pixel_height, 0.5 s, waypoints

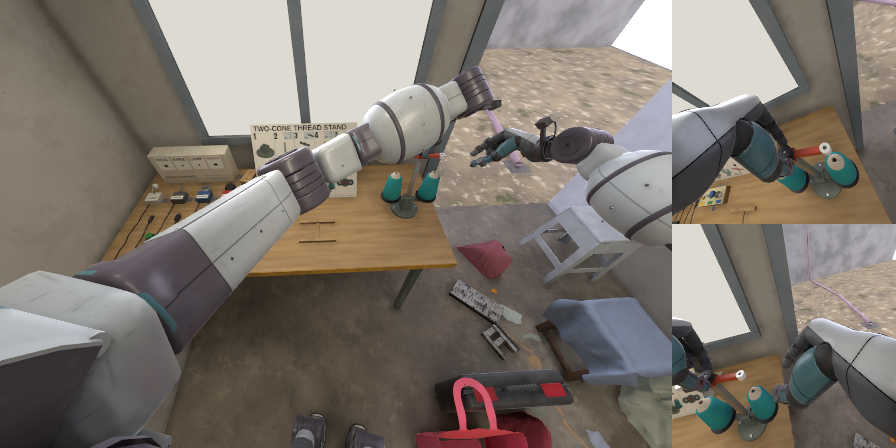R 455 471 656, -62 74 25, 37 0 93, 20, tips 21 30 153, 23 86 154, 8 54 93. L 286 464 692, -1 100 0, 29 0 -96, 13, tips 22 -34 153, 23 -81 155, 9 -55 93. Base. Camera 752, 0 78 63, 100 0 0

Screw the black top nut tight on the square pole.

R476156281500500500501t500500500i500500500m500500500 L422148288500500500487t503473491i504527491m500501496 B500500500
